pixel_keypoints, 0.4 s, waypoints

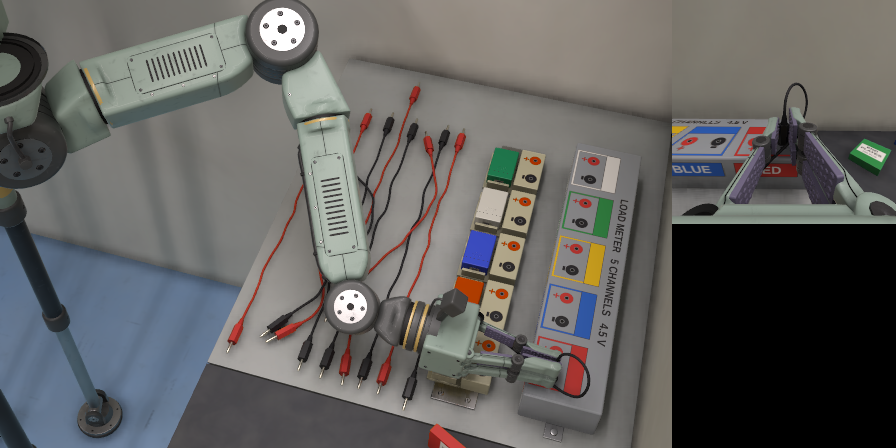R 256 171 1160, 95 27 -15, -30 73 -61, 12. Base. Camera 1084, -1 -64 -77

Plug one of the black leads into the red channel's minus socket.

R611663499708682503702730495
